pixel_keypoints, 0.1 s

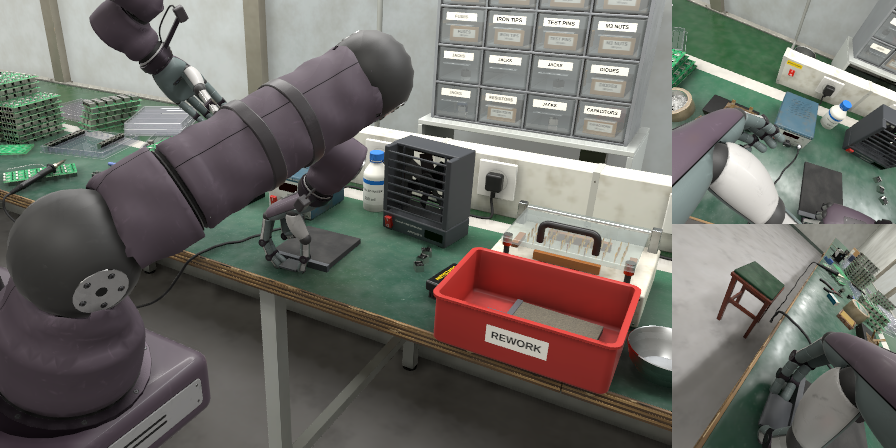R -93 72 1189, 0 91 41, -85 -22 47, 34, tips 16 10 140, 24 58 140, 6 59 141, -9 34 60, -22 34 54. L -210 -202 1197, 68 74 -2, -7 4 -100, 114, tips 15 24 137, 21 -109 141, 4 -109 141, -13 -110 136, -28 -111 118. Camera 577, 0 -91 -42

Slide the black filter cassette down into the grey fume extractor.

R448468499458558502441551496t502531494i497484494m499485493r500501497l500500499 L348272500
